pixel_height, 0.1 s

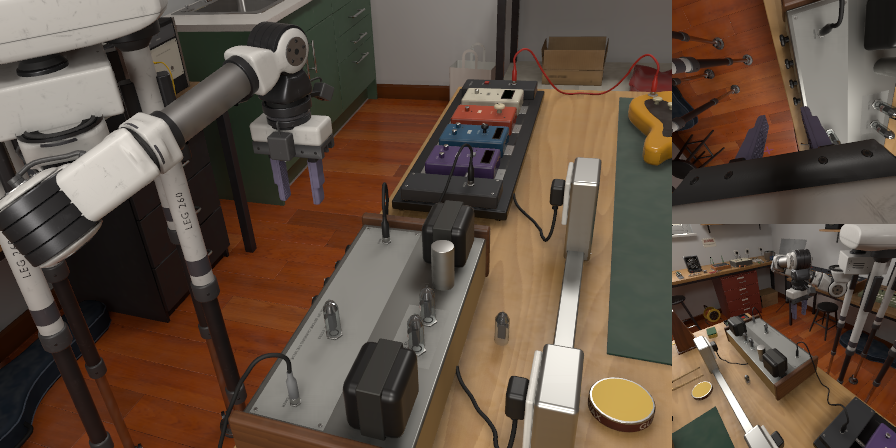R -102 448 834, 0 100 1, 92 0 -38, 46. Camera 683, -6 52 85, 99 11 0

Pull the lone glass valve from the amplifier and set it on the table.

R308216223499518500500
